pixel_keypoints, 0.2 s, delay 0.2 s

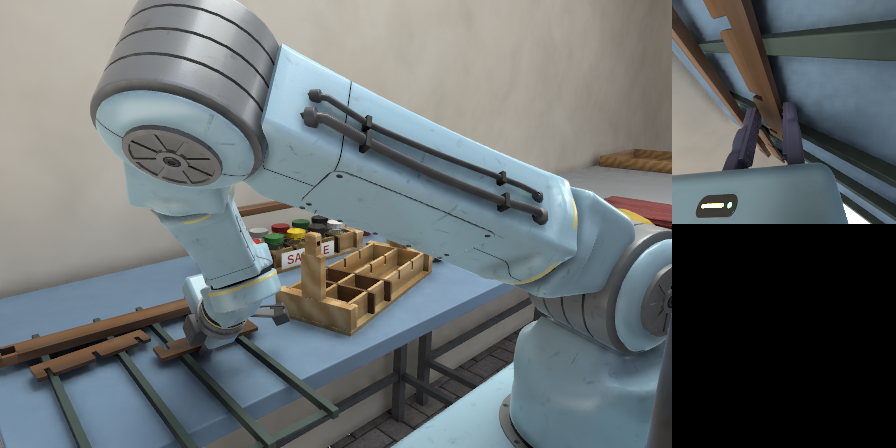R -195 183 724, -41 61 67, 49 77 -41, 27. Base. Camera 383, 0 -97 -26

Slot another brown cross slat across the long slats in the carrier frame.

R389622504367673496371691512
